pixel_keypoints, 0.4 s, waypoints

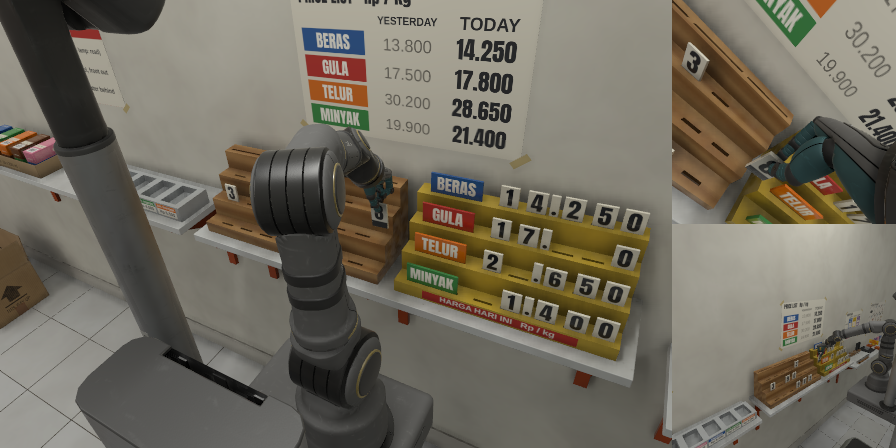R 90 -39 986, 12 77 62, 55 -57 60, 0, tips 13 29 105, 14 43 105, 6 37 60. Base. Camera 1585, -9 -81 -57

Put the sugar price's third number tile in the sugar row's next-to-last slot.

R624382405620472410625461415t500504499i500500500m500500500
